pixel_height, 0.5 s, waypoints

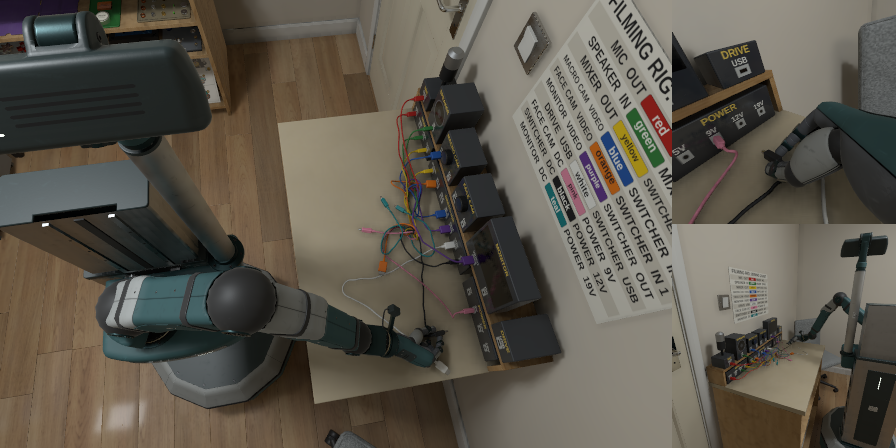R 282 983 108, 65 58 49, 60 0 -80, 4, tips 17 33 125, 16 59 125, 7 44 69. Base. Camera 996, 3 92 38, 100 -4 0

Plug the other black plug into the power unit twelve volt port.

R434335014500500500499t499502499i500498499m500500502 B500500500
